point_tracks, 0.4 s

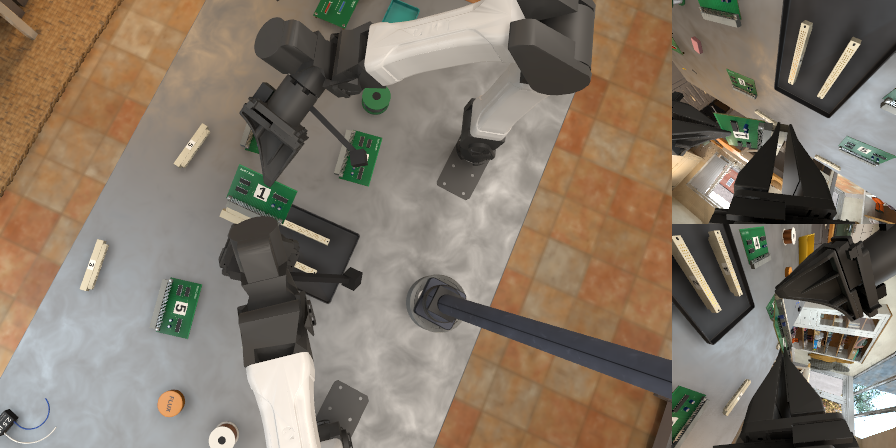R -101 -70 731, -61 74 27, -10 27 -96, 1. L -92 26 744, -31 -41 86, -40 87 27, 11. Camera 866, 0 -15 -99
0: (316.6, 116.6, 0.698)
1: (271.8, 177.2, 0.741)
2: (268.8, 179.6, 0.721)
10: (294.8, 278.0, 0.641)
11: (273.3, 247.9, 0.748)
12: (280.6, 230.9, 0.739)

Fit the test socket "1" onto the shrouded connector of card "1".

0: (316.3, 116.9, 0.698)
1: (271.0, 177.0, 0.741)
2: (268.0, 179.3, 0.722)
10: (291.7, 277.3, 0.639)
11: (273.0, 244.8, 0.746)
12: (278.0, 233.2, 0.740)
